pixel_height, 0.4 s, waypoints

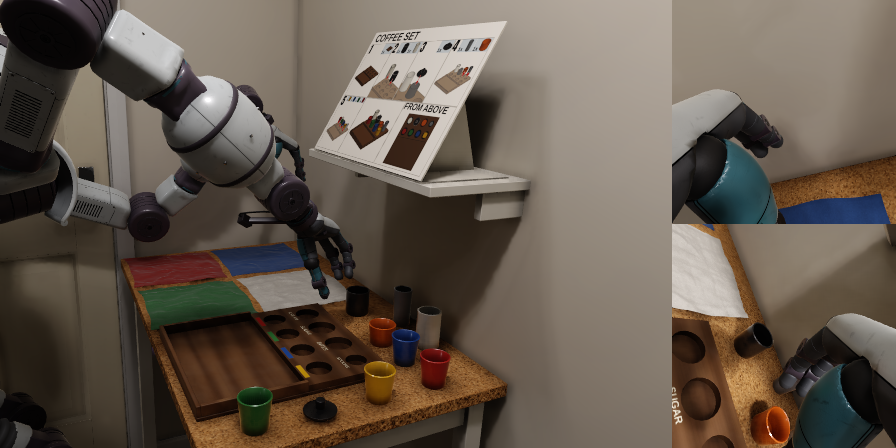R 7 414 1103, 32 95 -4, 39 -10 91, 71, tips 22 14 154, 30 104 155, 6 107 155. L -148 307 1659, 0 100 0, -71 0 -71, 119, tips 21 13 152, 30 -130 154, 6 -130 154. Base. Camera 570, 1 26 97, 100 -4 0

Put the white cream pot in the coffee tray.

R371284148491462465509t500493500i500504500m500502500 L282178264 B500500500
